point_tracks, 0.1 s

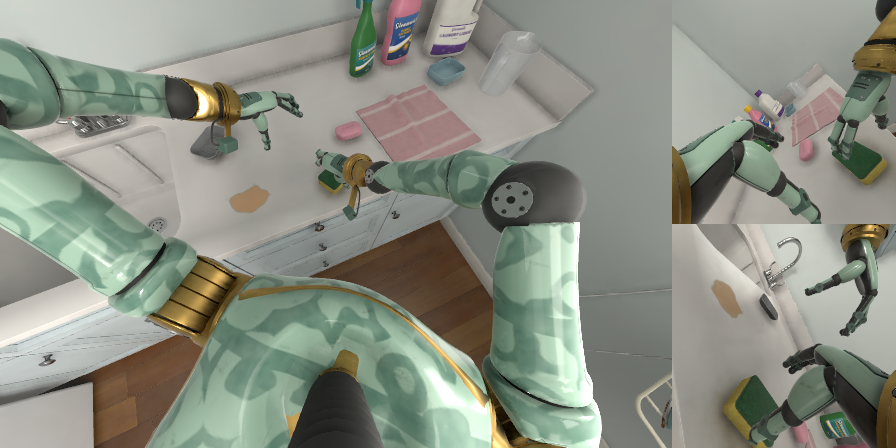R -7 -126 563, -2 5 100, -75 -66 2, 80, tips 12 -7 104, 18 85 105, 3 86 105. L -116 -205 485, 25 23 94, -67 74 0, 81, tips 13 11 103, 18 -89 104, 3 -90 105. Camera 563, 0 -39 -92
0: (332.8, 156.5, 0.443)
1: (347.2, 186.0, 0.562)
2: (317.3, 160.0, 0.564)
3: (0.012, -0.007, 0.104)
4: (0.018, 0.085, 0.105)
5: (0.003, 0.086, 0.105)
10: (247.3, 83.1, 0.372)
11: (265.8, 145.6, 0.485)
12: (297.1, 111.2, 0.485)
13: (0.013, 0.011, 0.103)
14: (0.018, -0.089, 0.104)
15: (0.003, -0.090, 0.105)

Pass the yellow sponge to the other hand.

0: (331.1, 156.3, 0.444)
1: (345.7, 185.6, 0.563)
2: (315.9, 159.7, 0.564)
3: (0.013, -0.007, 0.104)
10: (246.4, 83.3, 0.372)
11: (265.0, 146.1, 0.484)
12: (296.5, 111.9, 0.485)
13: (0.013, 0.010, 0.103)
15: (0.003, -0.089, 0.105)
